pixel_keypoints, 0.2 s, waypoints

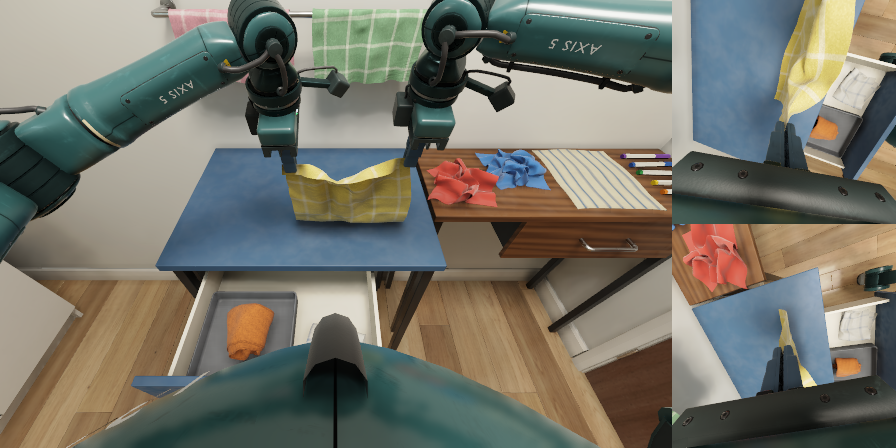R 127 -113 474, -1 50 87, -4 87 -50, 2. L -79 -105 480, 0 50 87, 4 87 -50, 2. Base. Head 0 48. Camera 672, 0 -67 -74

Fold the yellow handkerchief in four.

R590296414567388440569407434 L421308413438416433440396439 E500500
